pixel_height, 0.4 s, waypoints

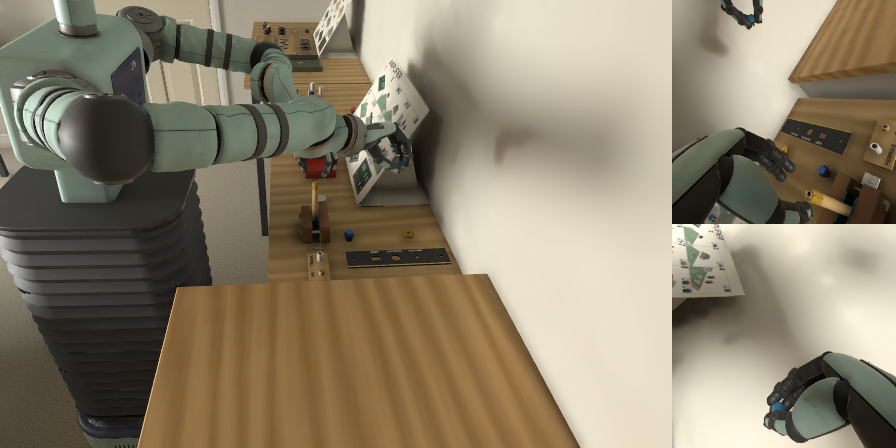R 124 391 714, 57 82 6, 62 -48 62, 4, tips 13 31 104, 21 47 105, 5 48 105. L -28 502 882, 0 100 0, -96 0 27, 31, tips 13 -17 104, 20 -61 106, 5 -61 105. Base. Camera 673, 2 59 81, 100 -3 0

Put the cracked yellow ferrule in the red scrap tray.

R398164282500500500496t502514495i498493498m500491496 L314178147500500500489t500496500i500506500m500506500 B500500500
